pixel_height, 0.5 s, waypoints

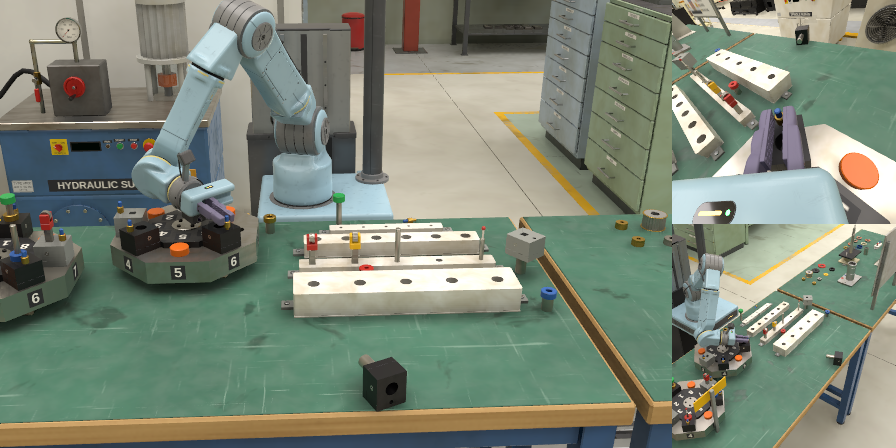R -209 530 1238, 71 21 -67, -68 -1 -73, 11. Base. Camera 655, 0 40 92, 100 0 0

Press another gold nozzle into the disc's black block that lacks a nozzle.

R220222117500500500489 B500500500
